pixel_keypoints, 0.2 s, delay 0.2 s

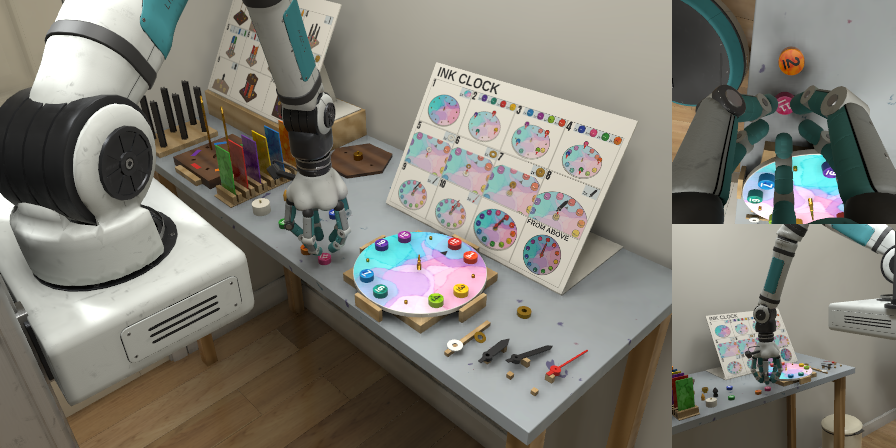R -25 31 1178, 8 83 55, 100 -5 -7, 30, tips 0 -23 147, 22 -7 146, 13 19 146, -14 19 147, -22 -7 147. Base. Camera 721, -7 -83 -55

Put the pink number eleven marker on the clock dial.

R481456512472539511502539511t500500500i500500500m500500500r501499500l500500500
